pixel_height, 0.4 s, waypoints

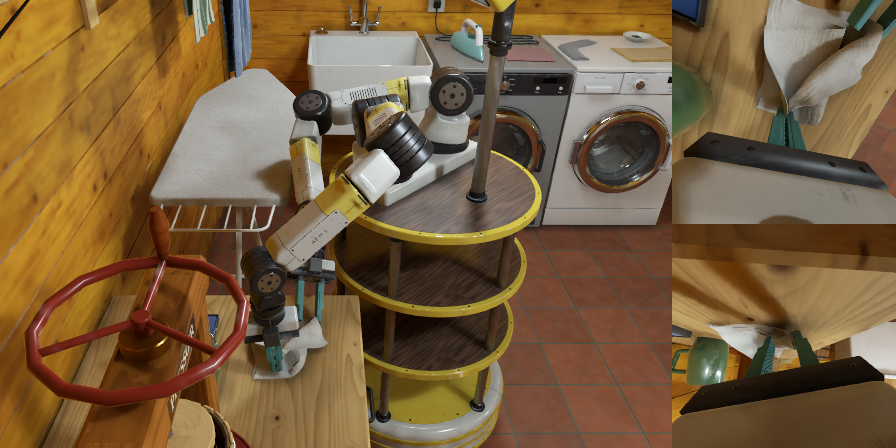R -53 959 1122, -2 56 -83, 95 26 15, 34. L -116 947 954, 5 100 7, 99 -6 14, 2. Camera 986, 1 53 85, 100 -1 0

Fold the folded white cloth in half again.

R307318025500500500466 L275363039500500500501
